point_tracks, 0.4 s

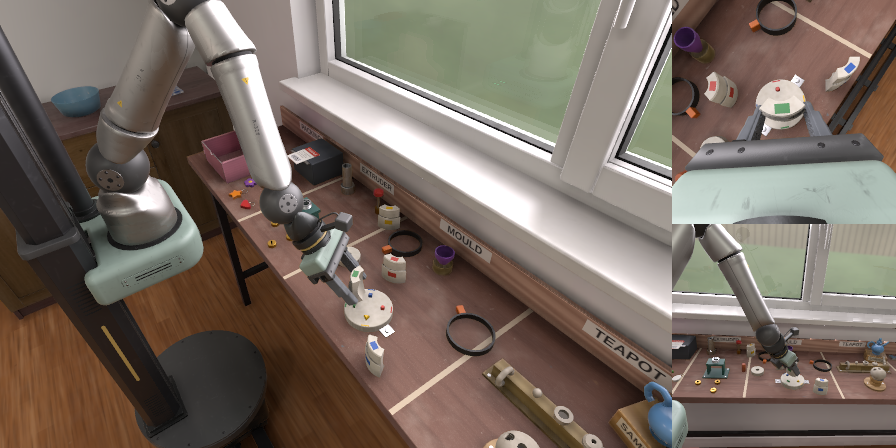R 37 122 809, 59 72 37, -30 62 -72, 55. Base. Camera 689, -5 -77 -63
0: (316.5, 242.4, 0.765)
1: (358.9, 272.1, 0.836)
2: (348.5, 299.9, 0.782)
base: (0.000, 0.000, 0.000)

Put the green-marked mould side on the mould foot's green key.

0: (313.8, 250.3, 0.777)
1: (354.3, 277.7, 0.851)
2: (348.8, 302.1, 0.802)
